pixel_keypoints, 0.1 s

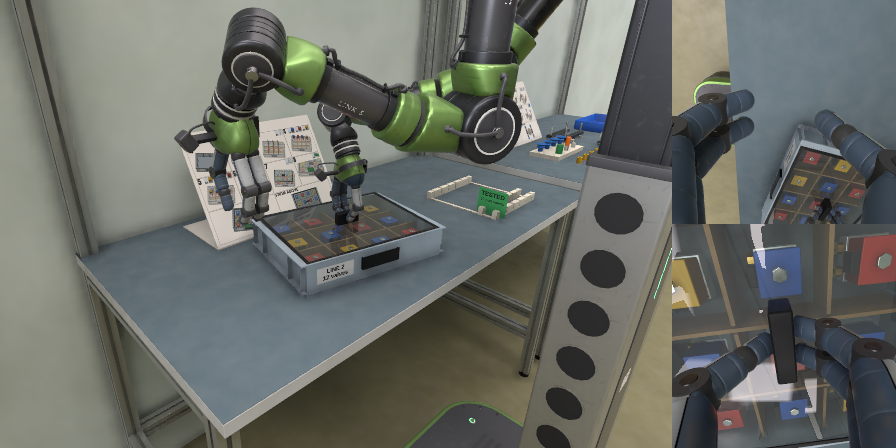R 26 -25 1071, -4 87 49, -51 -44 74, 10, tips 0 -14 144, 12 12 147, -12 13 146. L -147 -26 671, -1 91 41, -69 -30 66, 45, tips 0 32 146, 12 -30 146, -12 -30 147. Base. Camera 512, 1 -91 -41

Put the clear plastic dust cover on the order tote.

R512419504512489506507485500t500523489i500478490m500479490 L396355500393466497414482502t500500500i500500500m500500500 B500500500
